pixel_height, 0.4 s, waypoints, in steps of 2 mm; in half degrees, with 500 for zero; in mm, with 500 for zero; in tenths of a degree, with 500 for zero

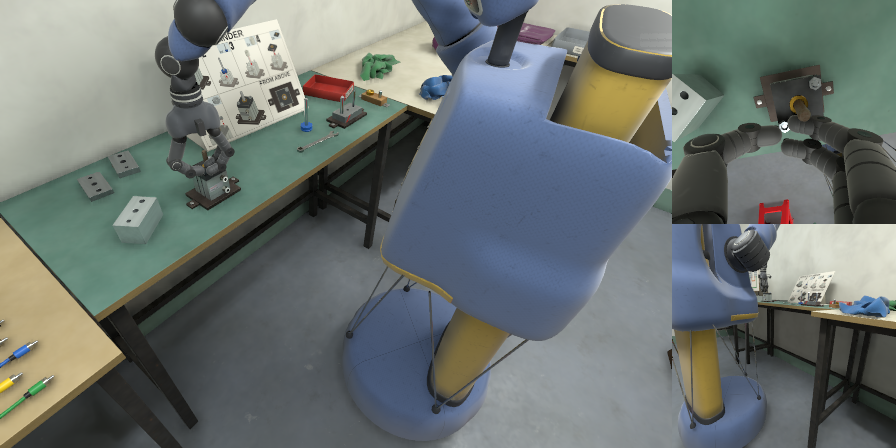R -291 525 716, 0 100 0, 79 0 61, 2, tips 0 -14 159, 15 13 162, -15 7 159. Base. Camera 1420, 3 69 72, 100 -4 0

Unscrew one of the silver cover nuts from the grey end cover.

R204169451499485501498t500505497i500493496m500500500
